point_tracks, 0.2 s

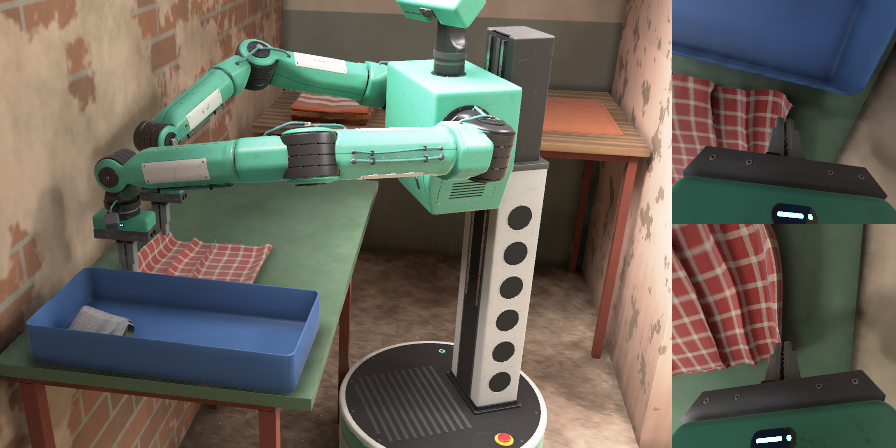R -386 11 1644, -3 92 40, -99 -8 11, 2. L -412 90 1478, -1 92 40, -99 -7 12, 2. Base. Camera 731, 2 -91 -41
0: (157.7, 176.9, 1.596)
1: (166.3, 228.1, 1.643)
2: (156.7, 227.4, 1.645)
10: (122.8, 212.5, 1.430)
11: (123.5, 267.5, 1.479)
12: (134.2, 268.3, 1.476)
base: (0.000, 0.000, 0.000)

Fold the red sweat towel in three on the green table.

0: (170.1, 165.0, 1.582)
1: (178.1, 216.9, 1.628)
2: (169.3, 216.3, 1.631)
10: (137.0, 199.8, 1.415)
11: (137.9, 255.7, 1.464)
12: (147.6, 256.5, 1.462)
